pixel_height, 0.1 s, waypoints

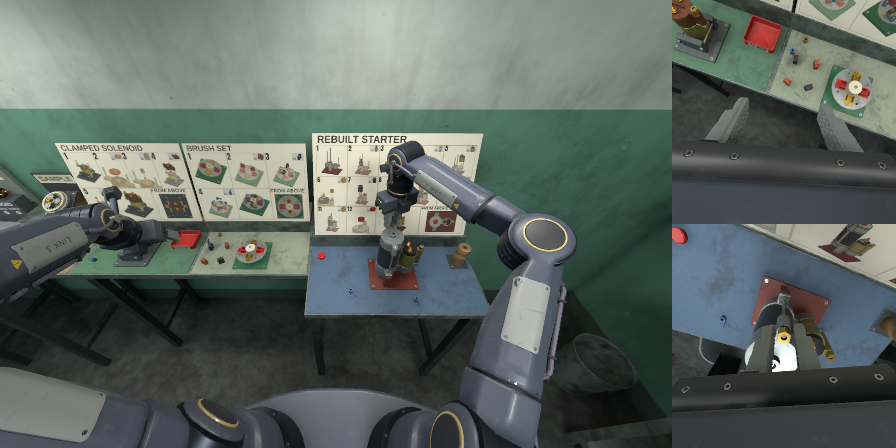R 171 533 536, 0 100 0, 91 0 41, 21. L -471 491 428, -14 82 56, 97 0 25, 76. Base. Head 0 45. Camera 750, 0 71 71, 100 0 0

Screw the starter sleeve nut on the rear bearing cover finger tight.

R390222218500420500501 L157239259 B500501500 E501500
